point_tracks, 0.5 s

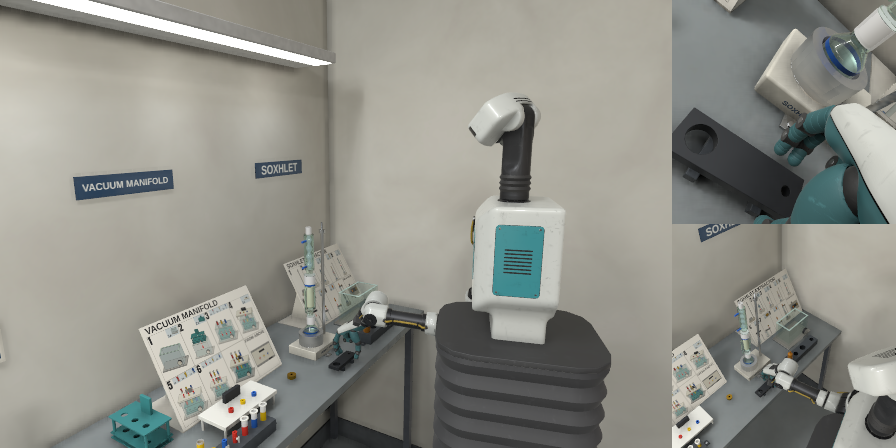R 42 451 1545, 2 98 19, -85 -8 52, 53, tips 15 13 124, 24 82 126, 6 81 125, -10 41 66, -21 39 60. Base. Camera 766, -1 -98 -19
0: (346.4, 319.7, 1.522)
1: (356.0, 354.5, 1.526)
2: (337.9, 349.6, 1.564)
3: (0.015, 0.013, 0.124)
4: (0.024, 0.082, 0.126)
5: (0.006, 0.081, 0.125)
6: (-0.010, 0.041, 0.066)
7: (-0.021, 0.039, 0.060)
base: (0.000, 0.000, 0.000)

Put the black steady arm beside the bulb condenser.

0: (346.5, 321.0, 1.523)
1: (354.0, 355.1, 1.531)
2: (340.0, 351.3, 1.560)
3: (0.015, 0.021, 0.124)
4: (0.024, 0.072, 0.126)
5: (0.006, 0.071, 0.125)
7: (-0.021, 0.039, 0.059)
